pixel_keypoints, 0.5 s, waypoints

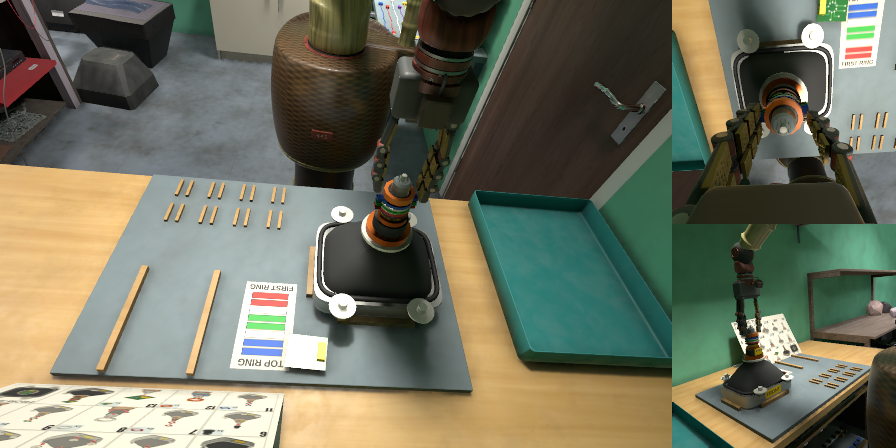R 102 -65 545, -10 65 76, -99 -9 -5, 58. Base. Camera 1400, 10 -65 -75

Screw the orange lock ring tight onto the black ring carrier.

R587334501574416539554458461 B500500500
